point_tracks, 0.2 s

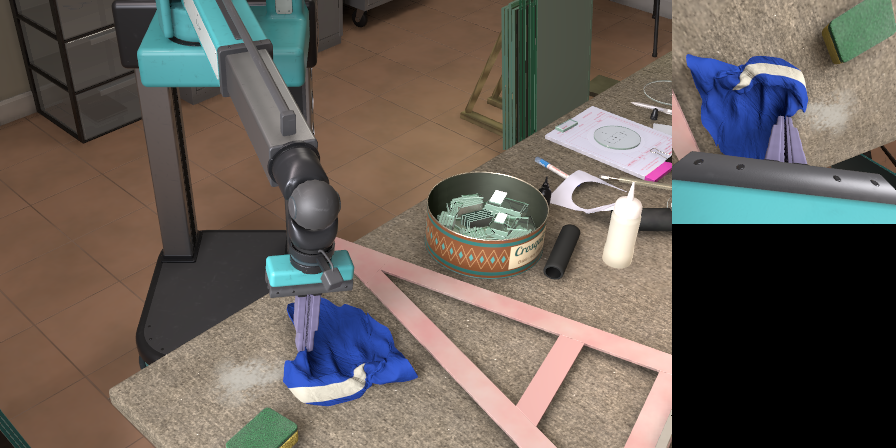R -51 191 1434, -8 82 57, -97 7 -23, 2. Camera 1817, -1 -81 -59
0: (307.8, 283.2, 1.366)
1: (310.1, 339.9, 1.437)
2: (296.9, 341.3, 1.432)

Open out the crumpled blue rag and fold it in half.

0: (334.3, 269.1, 1.363)
1: (325.0, 328.2, 1.429)
2: (313.3, 328.6, 1.422)
